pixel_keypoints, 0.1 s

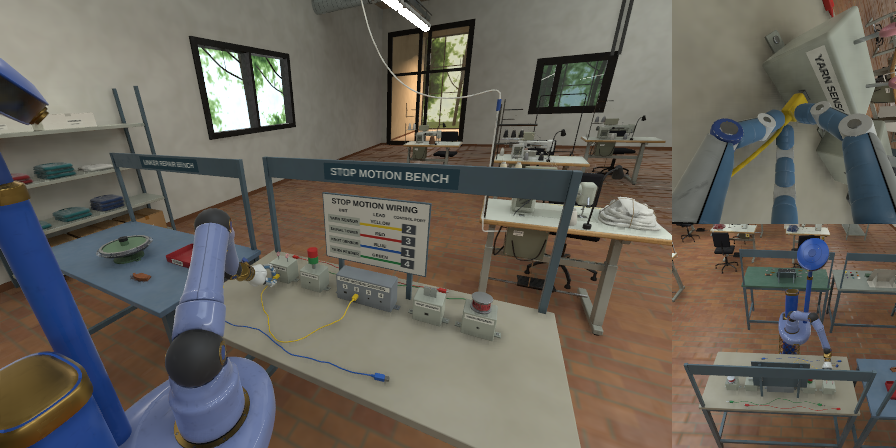R -281 241 1313, 40 30 87, 89 -36 -29, 10, tips 0 -8 146, 18 10 146, -9 7 148. Base. Camera 1604, -5 -93 -37

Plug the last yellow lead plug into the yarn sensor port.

R418574500433581499437580502t500507497i500500500m512489492 B500500500
